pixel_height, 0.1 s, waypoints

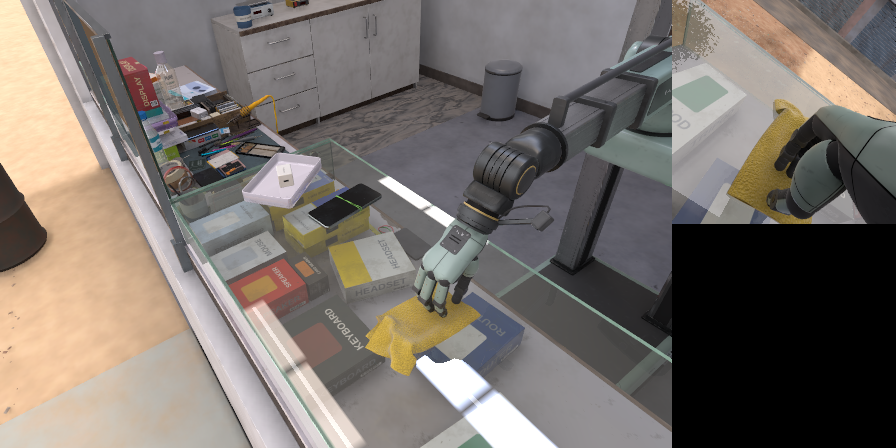R 138 571 492, -2 100 -1, -82 -2 -58, 22, tips 15 29 125, 21 65 126, 4 66 125, -13 66 122. Camera 591, -5 62 78, 100 9 0

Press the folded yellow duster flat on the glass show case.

R408327010500500500501t501500500m500500500r500500500
